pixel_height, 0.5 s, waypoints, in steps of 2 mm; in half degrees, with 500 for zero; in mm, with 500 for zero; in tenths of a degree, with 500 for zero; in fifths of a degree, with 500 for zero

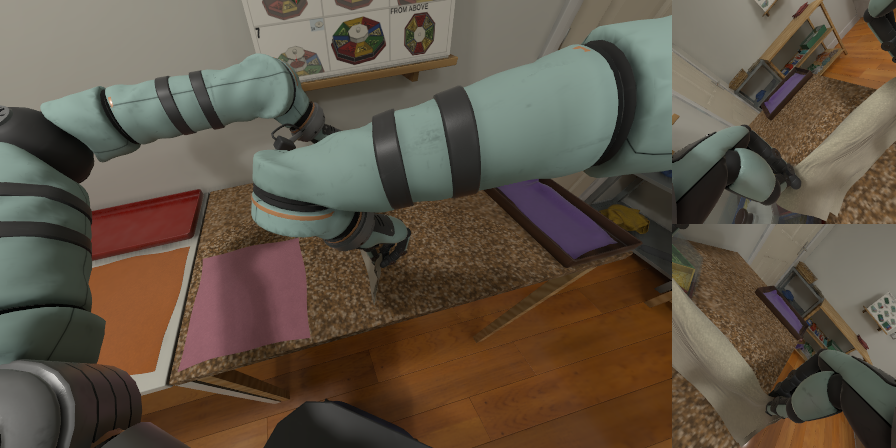R 46 306 191, 0 100 0, 97 0 23, 0, tips 13 33 105, 18 43 106, 4 40 105. L -7 284 375, 1 100 -1, -97 0 -23, 0, tips 10 -42 99, 16 -30 100, 4 -49 104. Base. Head 20 36. Camera 1266, -6 75 66, 100 8 0

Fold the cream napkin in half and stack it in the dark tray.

Rt502525489i498484492m500493496 L343176491500501500501t506483490i498511493m500508496 B518472500
